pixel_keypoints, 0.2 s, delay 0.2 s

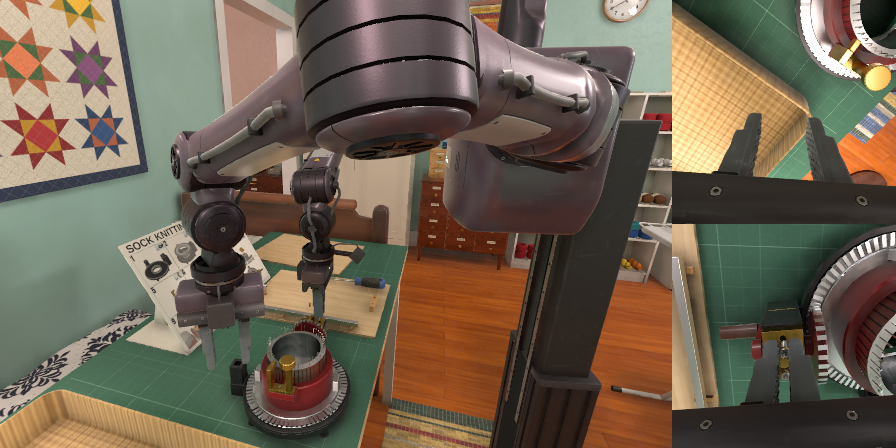R -38 194 771, 0 95 31, -17 31 -94, 7. L -158 194 501, -1 95 32, 97 -8 25, 36. Base. Camera 560, 0 -95 -32

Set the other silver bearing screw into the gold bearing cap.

R483554502484622497482629506 L384586499 B500500500
